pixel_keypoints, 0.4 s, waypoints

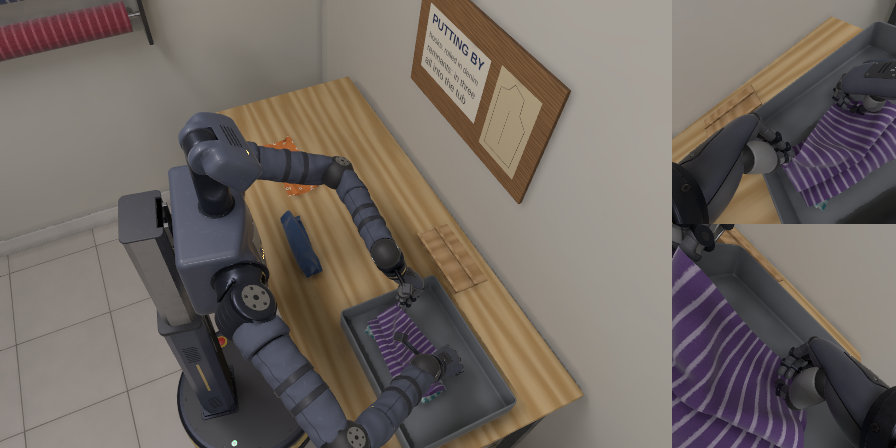R 276 392 1463, -3 57 82, 79 -49 37, 6, tips 16 40 120, 21 60 123, 4 62 124, -12 61 122, -28 64 109. L 186 222 1473, -19 76 62, -92 8 -39, 0, tips 13 -46 124, 22 -49 125, 8 -53 129, -12 -43 120, -28 -49 109. Base. Camera 1414, 1 -61 -79

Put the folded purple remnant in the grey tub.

R608687502598715503602709501t501508498i500495499m500495500r500497500l501497500 L578573500t506465481i496521489m496516490r500500500l500500500
